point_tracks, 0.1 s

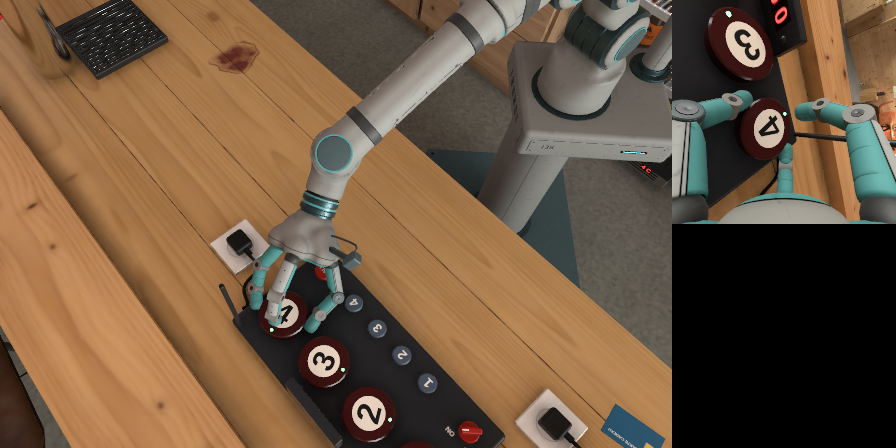R -92 151 898, -33 93 14, -91 -27 -32, 73, tips 0 -55 179, 23 13 172, -49 32 179. Camera 926, 0 -48 -88
0: (303.0, 246.9, 0.880)
1: (305.6, 320.2, 0.913)
2: (252.5, 307.8, 0.882)
3: (0.000, -0.055, 0.179)
4: (0.023, 0.013, 0.172)
5: (-0.049, 0.032, 0.179)

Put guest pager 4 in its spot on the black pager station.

0: (303.1, 247.2, 0.881)
1: (313.4, 322.2, 0.918)
2: (244.3, 306.1, 0.879)
3: (0.000, -0.071, 0.178)
4: (0.051, 0.029, 0.177)
5: (-0.064, 0.038, 0.178)
